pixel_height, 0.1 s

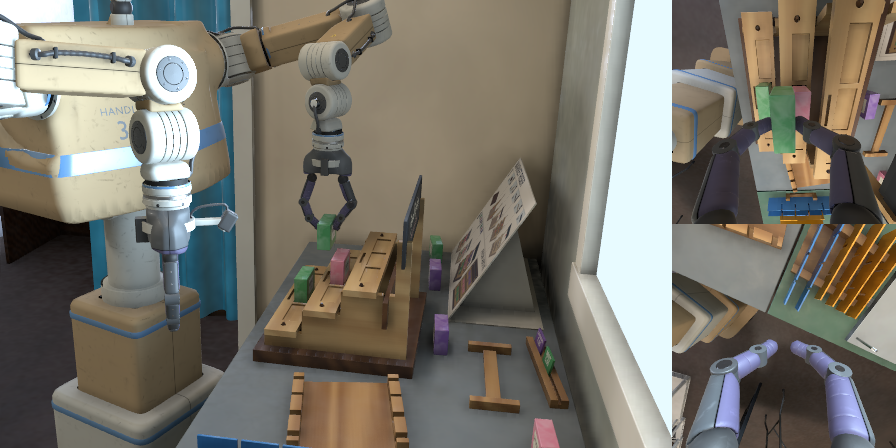R -205 402 856, 1 100 -5, 23 -5 -97, 14, tips 0 -16 146, 0 15 147. L -9 420 1324, 1 100 1, 99 0 -17, 20, tips 0 18 145, 0 -18 146. Base. Camera 638, 1 30 95, 100 -2 0

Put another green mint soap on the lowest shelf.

R172314235500500500499t500500501i500500500 L308237202499501501485t500481491i500527487 B500500500
